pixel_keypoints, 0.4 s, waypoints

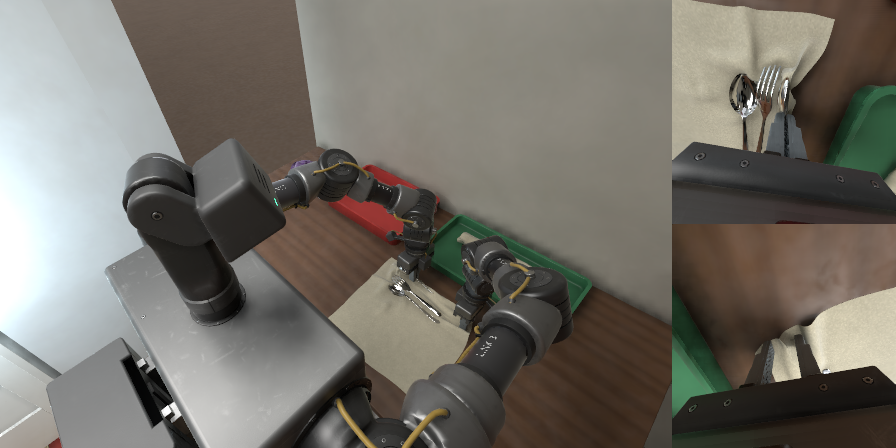R 372 276 1005, 9 72 68, -73 52 -45, 30. L 241 161 1099, 9 73 68, 78 -48 41, 3. Base. Camera 1755, -9 -72 -68

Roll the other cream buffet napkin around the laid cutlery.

R637608501635635502625655498 L579538501580572502573581499 B500500500
